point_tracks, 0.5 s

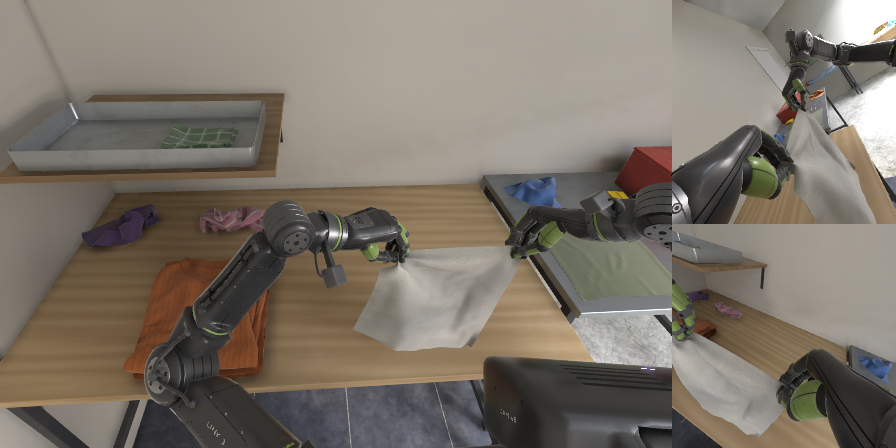R 334 55 665, -42 73 54, -20 -65 73, 0, tips 16 48 121, 21 58 126, 4 53 124, -12 51 121, -27 53 109. L 104 62 649, 42 56 72, -81 59 2, 0, tips 15 -48 120, 23 -58 125, 4 -58 125, -12 -52 122, -28 -54 110. Base. Camera 777, 1 -76 -65
0: (564.5, 203.6, 0.600)
1: (518.2, 256.6, 0.658)
2: (512.1, 248.9, 0.672)
3: (0.016, 0.048, 0.121)
4: (0.021, 0.058, 0.126)
5: (0.004, 0.053, 0.124)
6: (-0.012, 0.051, 0.121)
7: (-0.027, 0.053, 0.109)
10: (368.8, 220.2, 0.563)
11: (387.9, 260.7, 0.649)
12: (396.9, 254.2, 0.648)
13: (0.015, -0.048, 0.120)
14: (0.023, -0.058, 0.125)
15: (0.004, -0.058, 0.125)
16: (-0.012, -0.052, 0.122)
17: (-0.028, -0.054, 0.110)
base: (0.000, 0.000, 0.000)

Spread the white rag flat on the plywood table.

0: (543.6, 210.5, 0.642)
1: (506.2, 262.0, 0.699)
2: (500.6, 254.9, 0.714)
3: (0.019, 0.068, 0.111)
4: (0.020, 0.039, 0.118)
5: (0.005, 0.049, 0.122)
10: (368.0, 235.6, 0.610)
11: (382.9, 273.0, 0.696)
12: (391.6, 267.2, 0.696)
13: (0.018, -0.066, 0.110)
14: (0.020, -0.042, 0.118)
15: (0.005, -0.050, 0.122)
